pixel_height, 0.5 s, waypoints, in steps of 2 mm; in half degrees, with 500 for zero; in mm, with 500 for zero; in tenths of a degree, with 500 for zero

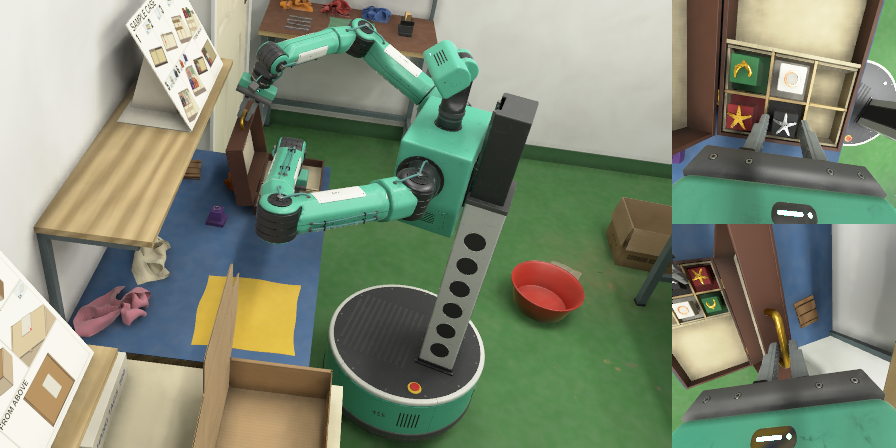R -158 976 1774, -35 94 2, -93 -35 5, 16. L -3 1173 1629, 1 98 21, 100 1 -6, 44. Base. Camera 2007, 8 61 79, 99 -13 0

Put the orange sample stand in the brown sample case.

R243113515 L286190435501503500506 B500500500
